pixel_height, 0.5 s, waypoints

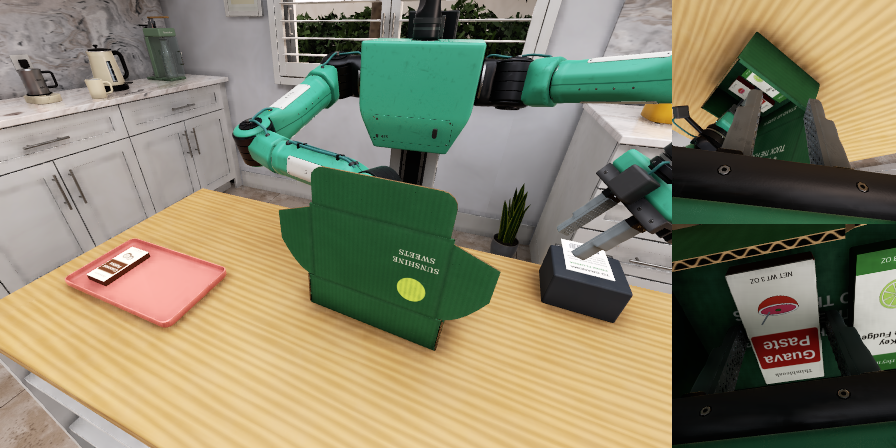R 58 453 486, -6 99 -13, 89 0 -46, 66. L 346 261 373, -44 87 23, -2 25 -97, 35. Base. Camera 471, 0 53 85, 100 0 0

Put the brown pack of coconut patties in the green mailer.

R363283019 L576238210 B500500500
